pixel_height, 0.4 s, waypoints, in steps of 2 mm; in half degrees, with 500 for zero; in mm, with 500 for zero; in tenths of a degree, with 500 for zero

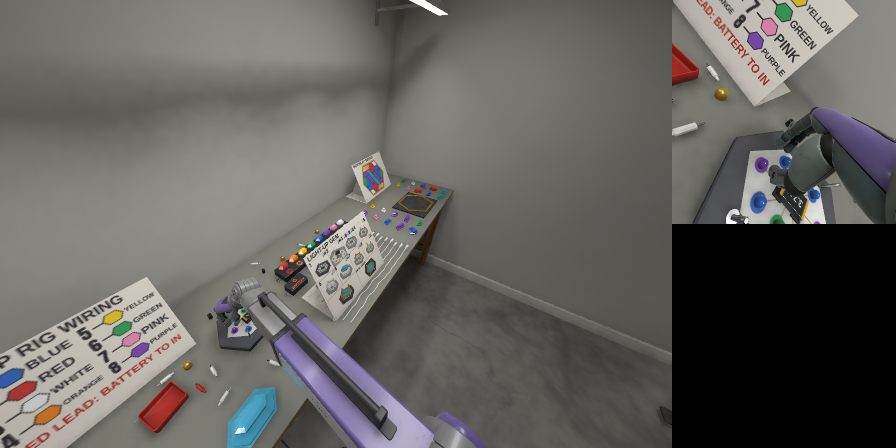R -384 761 469, 1 100 0, -95 1 32, 27, tips 15 26 122, 24 69 123, 6 69 123, -8 31 78, -18 32 70. Base. Camera 1703, 0 57 82, 100 0 0

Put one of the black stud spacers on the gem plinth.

R207311469500473501501i500500500m500499500r500500499l500501500 B500500500
